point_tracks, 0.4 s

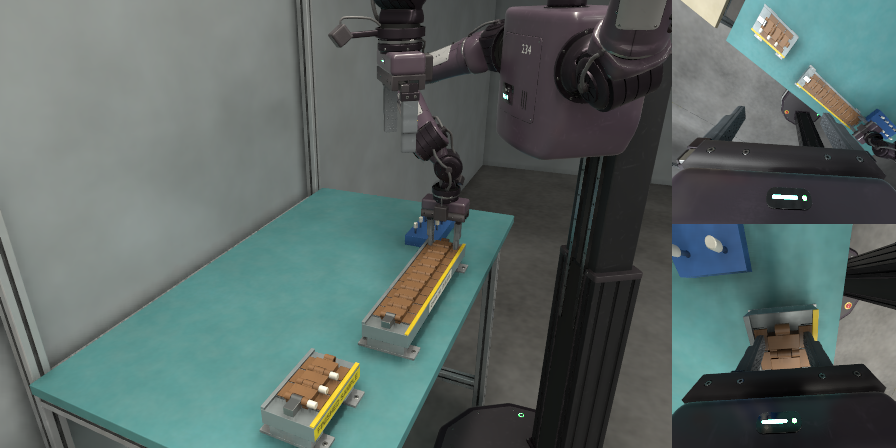R 277 47 1367, 3 91 40, 89 16 -43, 55. L 95 -137 800, 4 91 41, -11 -40 91, 110. Base. Camera 684, -3 -91 -41
0: (444.7, 197.8, 1.319)
1: (428.3, 238.7, 1.383)
2: (456.7, 243.7, 1.351)
10: (398.9, 49.2, 0.751)
11: (388.9, 122.5, 0.859)
12: (408.0, 143.8, 0.741)
base: (0.000, 0.000, 0.000)

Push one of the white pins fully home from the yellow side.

0: (444.5, 197.0, 1.318)
1: (428.2, 238.1, 1.382)
2: (456.6, 243.0, 1.350)
10: (399.2, 49.1, 0.751)
11: (389.1, 122.4, 0.859)
12: (408.2, 143.6, 0.741)
